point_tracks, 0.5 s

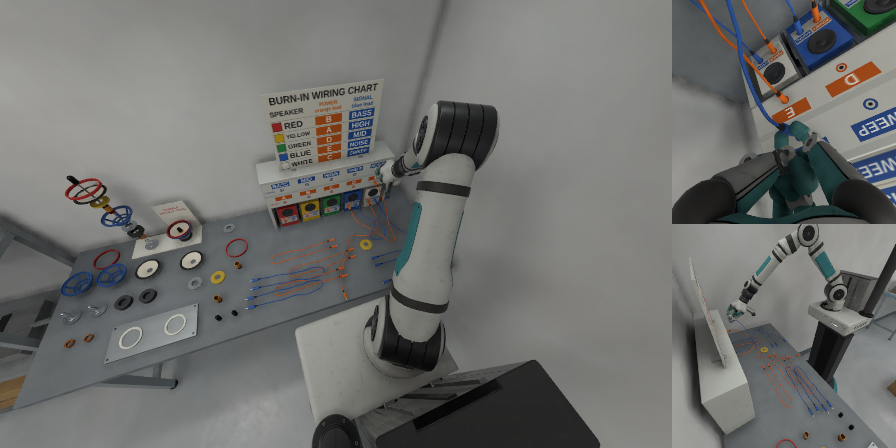R 208 -204 998, -18 0 98, -30 -95 -6, 23, tips 0 35 64, -14 13 85, 13 5 142, -8 6 141, 15 3 79. Base. Camera 919, 0 -61 -80
0: (393.7, 171.0, 0.880)
1: (383.2, 181.8, 0.999)
2: (380.3, 172.4, 0.997)
3: (0.000, 0.035, 0.064)
4: (-0.014, 0.013, 0.085)
5: (0.013, 0.005, 0.142)
6: (-0.008, 0.006, 0.141)
7: (0.015, 0.003, 0.079)
base: (0.000, 0.000, 0.000)

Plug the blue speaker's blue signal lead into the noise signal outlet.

0: (392.5, 168.0, 0.885)
1: (381.7, 178.5, 1.003)
2: (380.3, 172.3, 1.003)
3: (0.000, 0.032, 0.092)
4: (0.006, -0.002, 0.024)
5: (0.002, 0.003, 0.138)
6: (0.005, 0.001, 0.133)
7: (-0.005, 0.005, 0.020)
